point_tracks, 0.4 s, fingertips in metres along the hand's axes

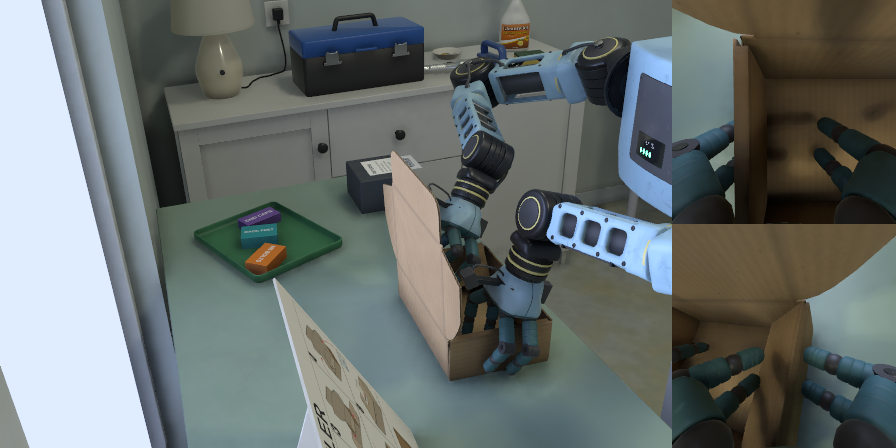R 161 85 1162, -42 91 -6, -40 -13 91, 33, tips 19 -25 112, 19 24 111, -19 24 111, -19 -33 121. L 221 182 1015, -28 87 40, -22 -46 86, 65, tips 19 41 125, 19 -40 124, -19 -40 125, -19 41 125. Base. Camera 661, -6 -88 -46
0: (461.8, 209.0, 1.169)
1: (440.8, 277.7, 1.138)
2: (423.8, 271.5, 1.186)
3 thumb: (0.019, -0.025, 0.112)
4 index: (0.019, 0.024, 0.111)
5 middle: (-0.019, 0.024, 0.111)
6 ring: (-0.019, -0.033, 0.121)
10: (519.5, 279.4, 0.967)
11: (476.1, 331.6, 1.052)
12: (499.9, 367.9, 0.979)
13 thumb: (0.019, 0.041, 0.125)
14 index: (0.019, -0.040, 0.124)
15 middle: (-0.019, -0.040, 0.125)
16 ring: (-0.019, 0.041, 0.125)
base: (0.000, 0.000, 0.000)

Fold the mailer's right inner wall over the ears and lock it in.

0: (462.6, 211.2, 1.164)
1: (436.6, 279.1, 1.143)
2: (423.0, 272.3, 1.183)
3 thumb: (0.019, -0.022, 0.109)
4 index: (0.019, 0.019, 0.108)
5 middle: (-0.019, 0.018, 0.107)
6 ring: (-0.019, -0.023, 0.114)
10: (518.2, 283.0, 0.973)
11: (475.5, 336.3, 1.056)
12: (499.4, 371.6, 0.982)
14 index: (0.019, -0.041, 0.124)
15 middle: (-0.019, -0.041, 0.125)
16 ring: (-0.019, 0.053, 0.126)
